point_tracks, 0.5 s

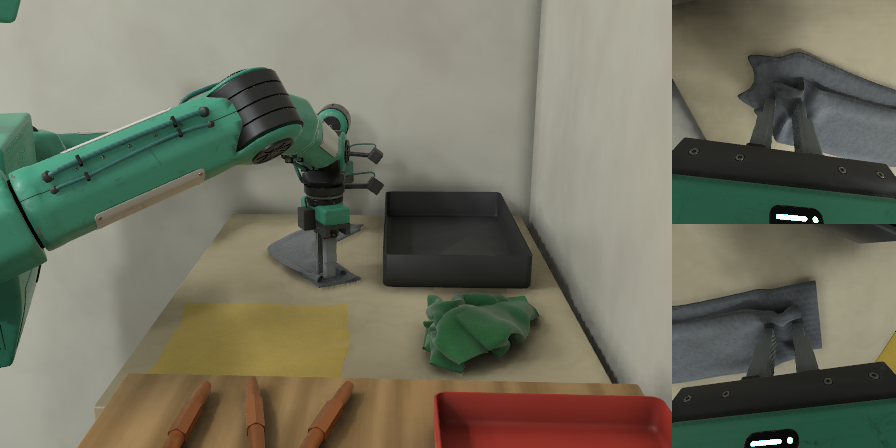R -18 77 1416, 2 96 28, 40 25 -88, 20. L -3 -8 1712, 2 96 28, -40 26 -88, 20. Base. Camera 1290, -1 -96 -28
0: (323.6, 200.8, 1.383)
1: (320.5, 263.7, 1.434)
2: (329.5, 270.4, 1.399)
10: (332.5, 163.9, 1.678)
11: (329.6, 221.8, 1.694)
12: (337.2, 216.9, 1.729)
base: (0.000, 0.000, 0.000)

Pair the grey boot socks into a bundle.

0: (325.2, 188.3, 1.370)
1: (321.0, 251.4, 1.425)
2: (332.3, 259.5, 1.382)
10: (333.5, 161.1, 1.681)
11: (328.3, 220.4, 1.687)
12: (340.1, 212.7, 1.743)
